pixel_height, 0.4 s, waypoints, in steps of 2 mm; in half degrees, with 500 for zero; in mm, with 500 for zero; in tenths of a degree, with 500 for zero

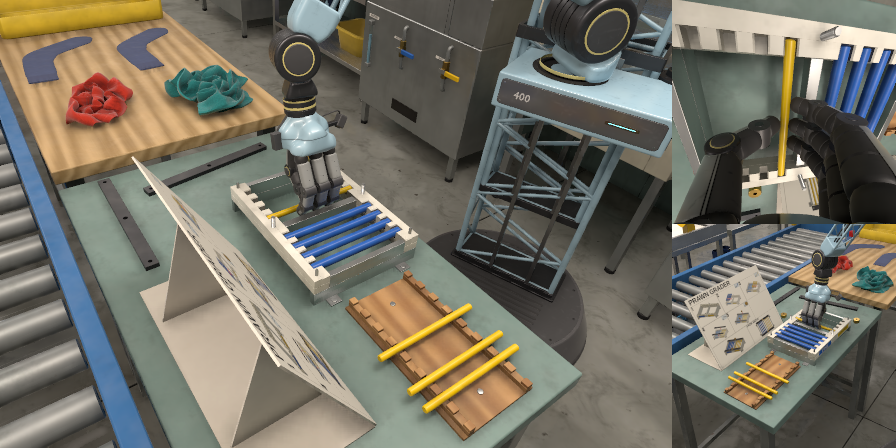R -21 589 799, 12 98 -16, 57 -21 -80, 10, tips 0 -17 176, 30 16 178, 0 16 178, -30 15 178. Base. Camera 1415, 3 63 77, 100 -5 0

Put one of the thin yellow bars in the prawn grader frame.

R310190422500500500501t500500500i500501500m500501500r500501500
